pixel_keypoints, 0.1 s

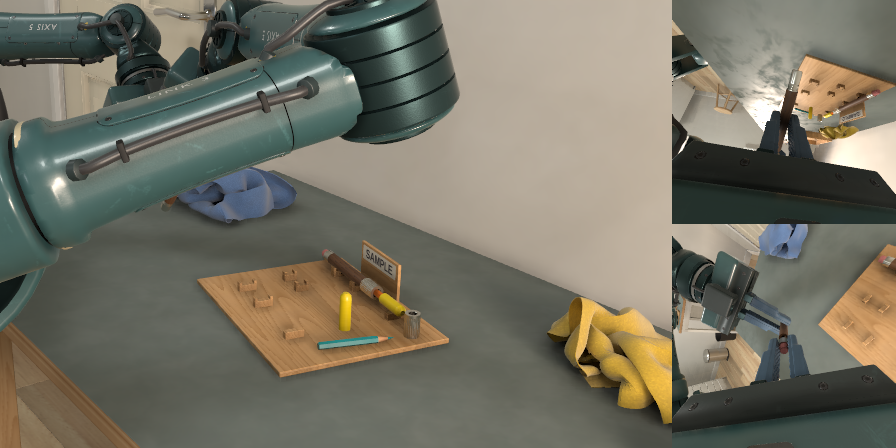R -158 -82 1021, -39 46 80, 83 55 9, 13. L -188 -54 1083, 33 88 -33, 86 -14 49, 13. Base. Camera 1226, 3 -94 -33

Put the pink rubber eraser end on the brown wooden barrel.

R386301505349385505363400504 L314304500349428497332432503 B500500500
